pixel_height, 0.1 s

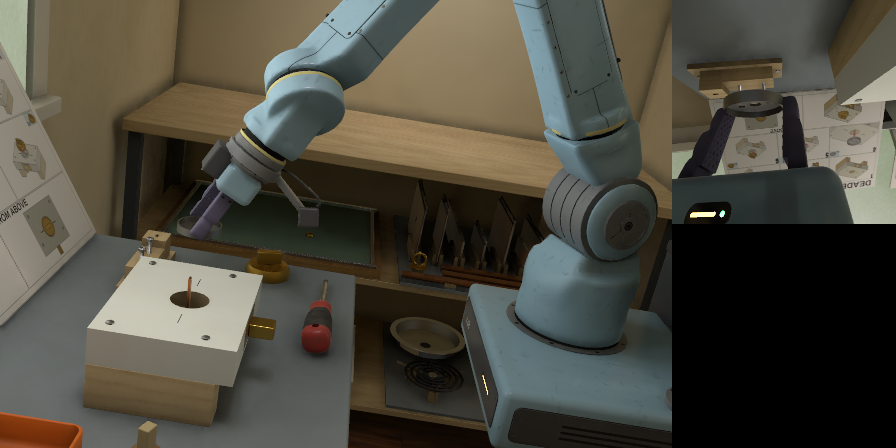R -107 315 835, -49 87 -9, 18 0 -98, 51. Camera 411, 5 33 94, 99 -16 0

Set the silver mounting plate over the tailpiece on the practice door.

R199222119500507500491
